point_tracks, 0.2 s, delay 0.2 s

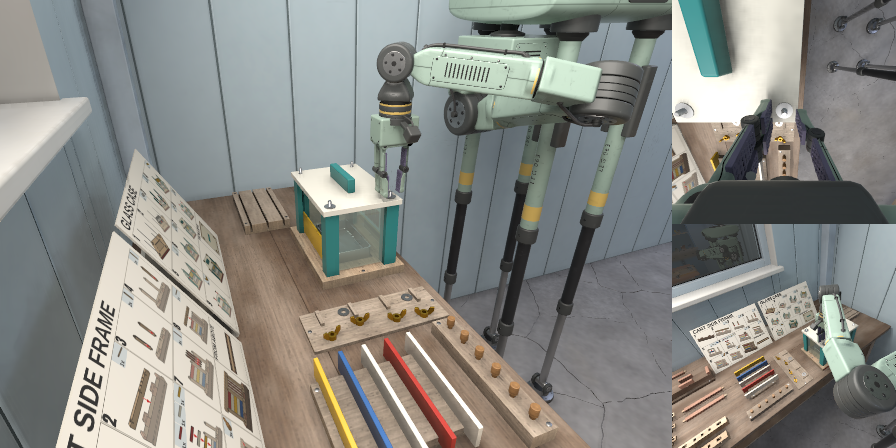R 118 -84 867, 1 89 45, 94 -16 30, 30. Base. Camera 1252, -1 -89 -45
0: (393.2, 127.9, 0.813)
1: (379.5, 185.4, 0.860)
2: (400.6, 182.2, 0.875)
base: (0.000, 0.000, 0.000)

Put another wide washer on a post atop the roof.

0: (373.9, 127.8, 0.757)
1: (358.4, 187.9, 0.813)
2: (389.7, 187.7, 0.806)
